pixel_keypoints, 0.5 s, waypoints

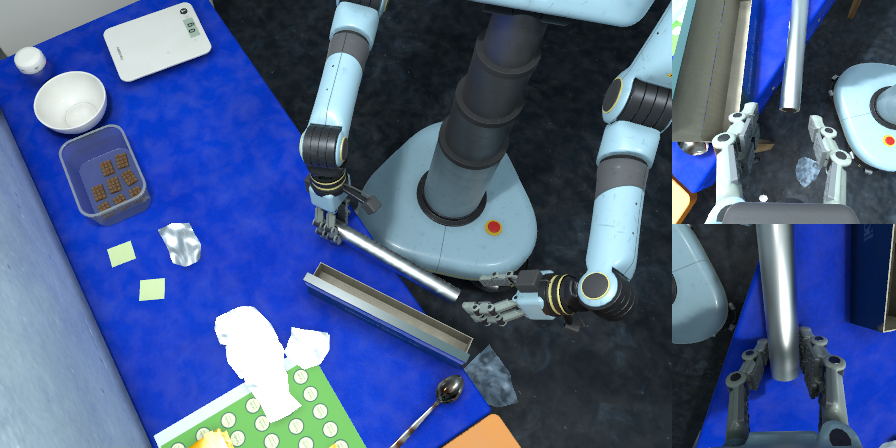R 1 10 1152, 10 61 78, -55 69 -47, 32. L 256 129 1030, -64 11 76, 46 -74 49, 55. Camera 1070, -1 -41 -91

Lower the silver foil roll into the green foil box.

R513480482524525482514549484 L701604500648581500634631500
